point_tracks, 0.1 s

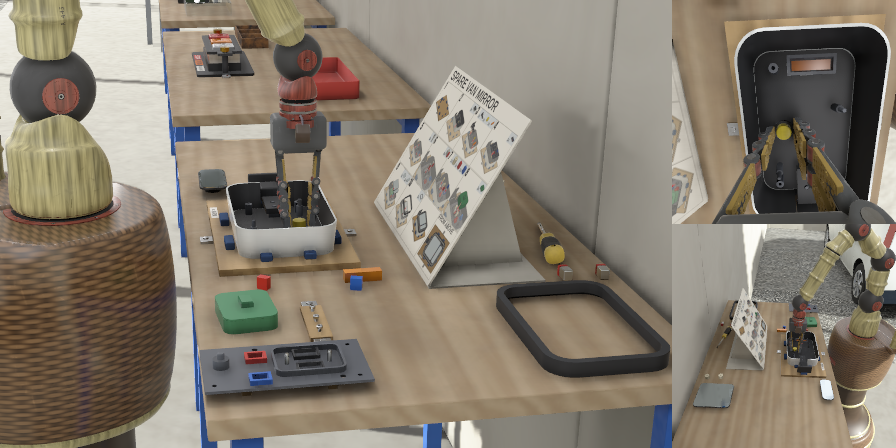R -65 -17 1901, 0 95 32, -99 5 -16, 30. Base. Camera 658, 1 -94 -33
0: (297.2, 147.0, 1.863)
1: (311.8, 212.9, 1.905)
2: (283.6, 214.3, 1.897)
base: (0.000, 0.000, 0.000)

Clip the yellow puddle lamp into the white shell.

0: (297.4, 145.4, 1.862)
1: (311.9, 211.3, 1.904)
2: (283.7, 212.7, 1.896)
